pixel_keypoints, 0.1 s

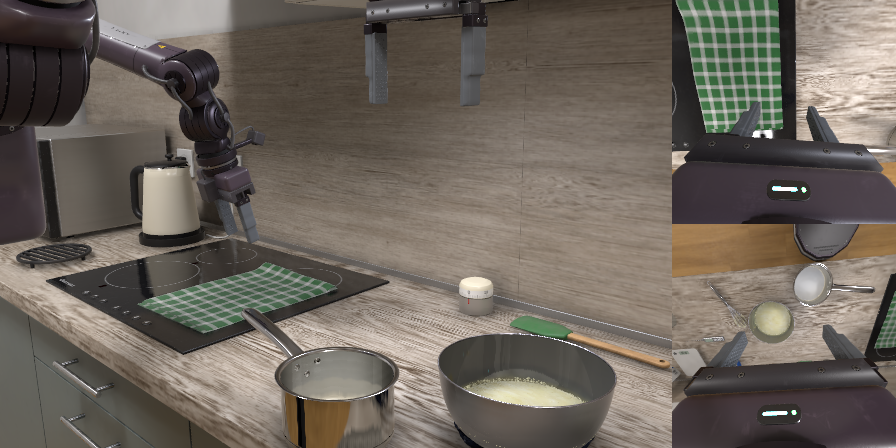R 88 -135 687, 2 97 23, -69 -15 71, 110. L -169 13 1180, 23 89 39, 60 18 -78, 67. Camera 446, -3 -97 -22

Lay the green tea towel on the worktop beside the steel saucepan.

R584131501636304501538303501 L389456524424549529402533528
